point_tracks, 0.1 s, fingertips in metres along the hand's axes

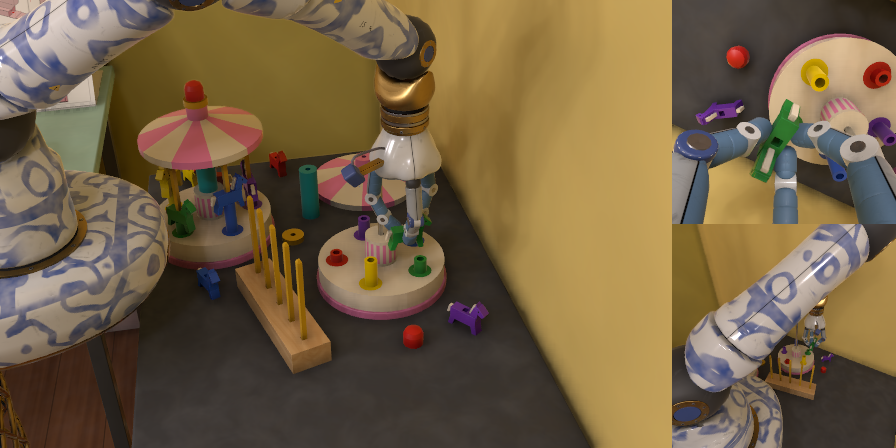R 93 2 1126, 5 83 55, -19 -53 83, 15, tips 0 -19 147, 10 8 146, -11 8 146. Base. Camera 759, -4 -84 -55
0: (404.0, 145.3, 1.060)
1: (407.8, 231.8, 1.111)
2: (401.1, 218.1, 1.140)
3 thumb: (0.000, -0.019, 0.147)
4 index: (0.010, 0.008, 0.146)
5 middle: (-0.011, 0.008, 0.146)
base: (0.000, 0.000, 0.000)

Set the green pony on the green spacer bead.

0: (409.7, 135.0, 1.071)
1: (414.3, 217.9, 1.129)
2: (405.4, 211.3, 1.144)
3 thumb: (0.000, -0.015, 0.146)
4 index: (0.009, 0.005, 0.145)
5 middle: (-0.011, 0.005, 0.145)
